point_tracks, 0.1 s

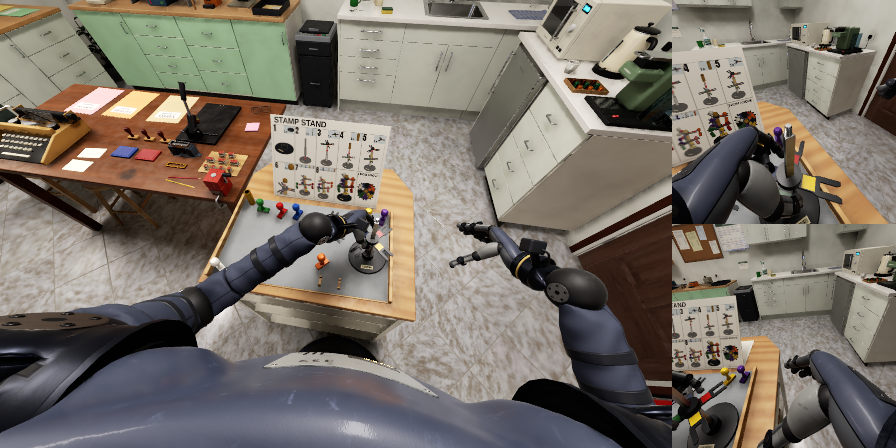R 311 51 568, -60 16 79, 44 -76 49, 96, tips 15 -12 123, 21 106 124, 4 106 125, -13 107 122, -28 104 102. L 104 37 660, 54 58 61, -30 81 -51, 35, tips 15 -12 124, 15 -81 125, 6 -44 74, -10 -40 66, -21 -40 59. Base. Head 8 57. Camera 716, 0 -54 -84
0: (516.1, 238.3, 0.474)
1: (453.6, 262.5, 0.540)
2: (461.5, 225.8, 0.597)
3: (0.015, -0.012, 0.123)
4: (0.021, 0.106, 0.124)
5: (0.004, 0.106, 0.125)
6: (-0.013, 0.107, 0.122)
7: (-0.028, 0.104, 0.102)
10: (349.8, 210.6, 0.587)
11: (368.2, 243.6, 0.646)
12: (372.3, 227.9, 0.674)
13: (0.015, -0.012, 0.124)
14: (0.015, -0.081, 0.125)
15: (0.006, -0.044, 0.074)
16: (-0.010, -0.040, 0.066)
17: (-0.021, -0.040, 0.059)
base: (0.000, 0.000, 0.000)
head: (0.139, 0.998)

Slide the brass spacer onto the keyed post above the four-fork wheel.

10: (348.5, 208.8, 0.582)
11: (367.1, 242.3, 0.641)
12: (371.3, 226.5, 0.669)
13: (0.016, -0.012, 0.124)
17: (-0.021, -0.039, 0.060)
